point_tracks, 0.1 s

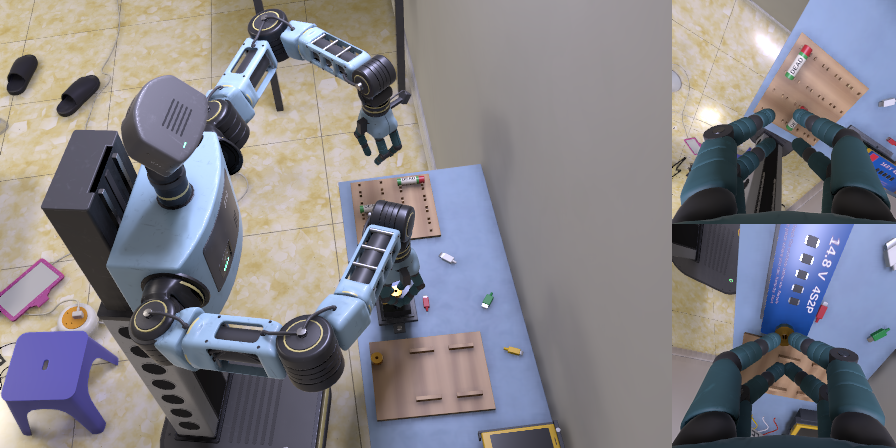R 126 139 1513, 12 66 74, 93 -33 15, 7, tips 18 -11 131, 19 12 131, -19 6 129, -19 -6 129. L 96 -162 1693, 9 60 79, 61 59 -52, 17, tips 19 17 131, 19 -17 131, -19 -17 130, -19 17 131. Base. Camera 1411, -9 -60 -80
0: (394.5, 255.2, 1.423)
1: (391.8, 295.2, 1.511)
2: (404.1, 290.6, 1.515)
3: (0.018, -0.011, 0.131)
4: (0.019, 0.012, 0.131)
5: (-0.019, 0.006, 0.129)
6: (-0.019, -0.006, 0.129)
10: (375.5, 111.5, 1.598)
11: (383.5, 154.8, 1.683)
12: (372.8, 145.7, 1.703)
13: (0.019, 0.017, 0.131)
14: (0.019, -0.017, 0.131)
15: (-0.019, -0.017, 0.130)
16: (-0.019, 0.017, 0.131)
base: (0.000, 0.000, 0.000)

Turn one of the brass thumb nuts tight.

0: (392.9, 256.2, 1.425)
1: (389.3, 294.1, 1.516)
2: (399.4, 294.1, 1.513)
3: (0.018, 0.003, 0.124)
4: (0.019, -0.010, 0.120)
5: (-0.019, -0.010, 0.120)
6: (-0.019, 0.010, 0.121)
10: (375.5, 111.6, 1.598)
11: (383.6, 154.9, 1.683)
12: (372.8, 145.8, 1.703)
16: (-0.019, 0.016, 0.130)
